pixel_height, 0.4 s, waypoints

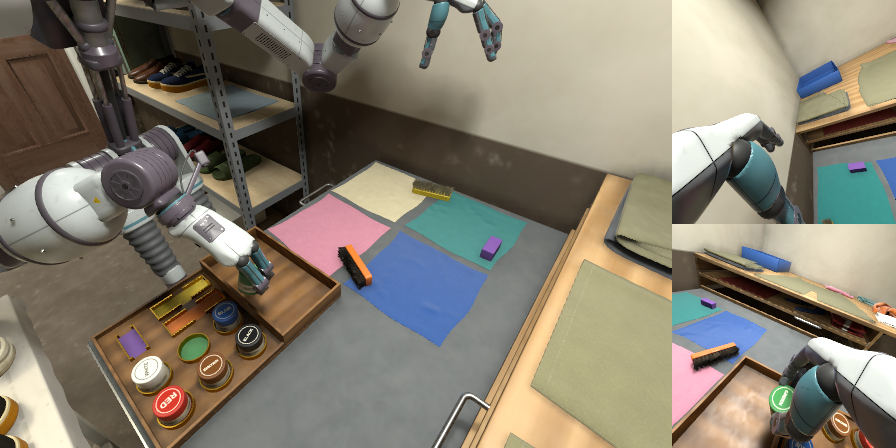R -174 477 428, 14 97 19, 80 1 -61, 42, tips 21 25 153, 29 87 154, 6 87 155. L 273 187 812, 17 98 -5, -94 18 29, 119, tips 21 14 152, 30 -130 154, 6 -130 154. Base. Camera 606, -1 64 77, 100 2 0

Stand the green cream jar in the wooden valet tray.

R195302129519548477485t501519496i500490498m501491497 L456056420500500500500 B500500500
